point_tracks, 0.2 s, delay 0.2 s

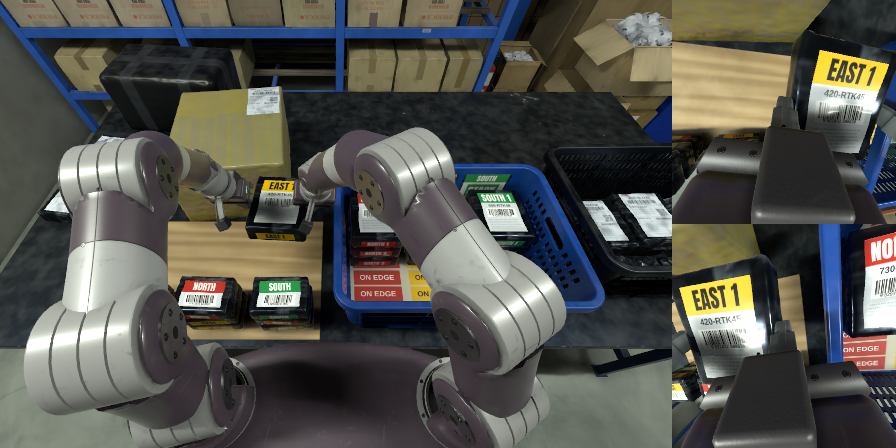R -63 -48 809, -14 21 97, 99 6 13, 0. L -231 -55 810, 16 22 96, 99 1 -17, 0. Base. Head 0 55. Camera 898, 0 -57 -82
0: (314.2, 190.0, 0.693)
1: (307.0, 204.2, 0.808)
2: (314.7, 204.8, 0.810)
10: (222.8, 186.9, 0.694)
11: (249.9, 202.0, 0.808)
12: (242.7, 202.0, 0.812)
base: (0.000, 0.000, 0.000)
head: (0.002, 0.963)

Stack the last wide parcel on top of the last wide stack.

0: (356.7, 175.6, 0.659)
1: (342.0, 193.0, 0.773)
2: (349.9, 193.6, 0.776)
10: (262.5, 174.0, 0.662)
11: (286.0, 191.5, 0.775)
12: (278.4, 191.7, 0.778)
